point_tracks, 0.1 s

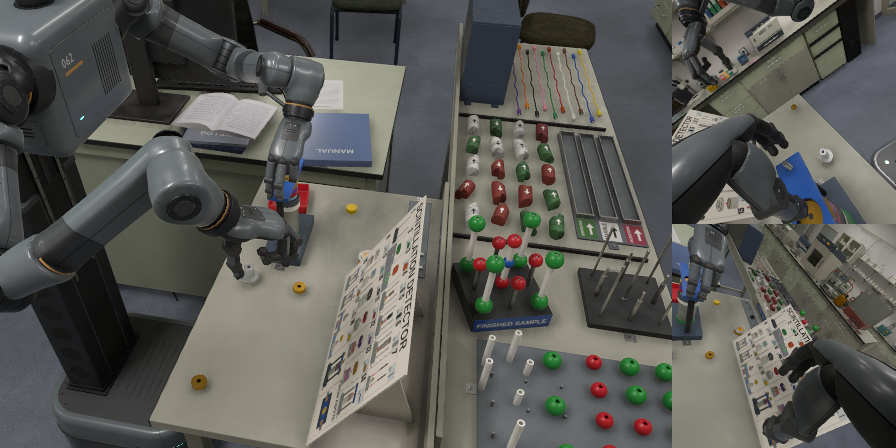R -118 60 902, -1 76 65, 87 -31 37, 59, tips 16 9 124, 27 84 125, 6 84 125, -13 41 66. L -118 -93 1223, -9 74 67, 19 -65 74, 70, tips 17 -3 124, 27 -90 125, 6 -90 125, -13 -40 66. Base. Camera 958, 2 -75 -66
0: (254.2, 201.6, 0.823)
1: (236.9, 269.6, 0.887)
2: (282.9, 252.9, 0.917)
3: (0.016, 0.009, 0.124)
4: (0.027, 0.084, 0.125)
5: (0.006, 0.084, 0.125)
6: (-0.013, 0.041, 0.066)
10: (281.3, 132.2, 1.143)
11: (285.0, 167.4, 1.256)
12: (274.0, 192.4, 1.190)
13: (0.017, -0.003, 0.124)
14: (0.027, -0.090, 0.125)
15: (0.006, -0.090, 0.125)
16: (-0.013, -0.040, 0.066)
base: (0.000, 0.000, 0.000)

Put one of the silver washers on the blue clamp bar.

0: (254.2, 201.6, 0.823)
1: (236.9, 269.6, 0.887)
2: (283.0, 252.9, 0.917)
3: (0.016, 0.008, 0.124)
6: (-0.013, 0.040, 0.066)
10: (281.1, 126.7, 1.134)
11: (284.8, 162.6, 1.248)
12: (273.7, 187.6, 1.181)
14: (0.028, -0.090, 0.125)
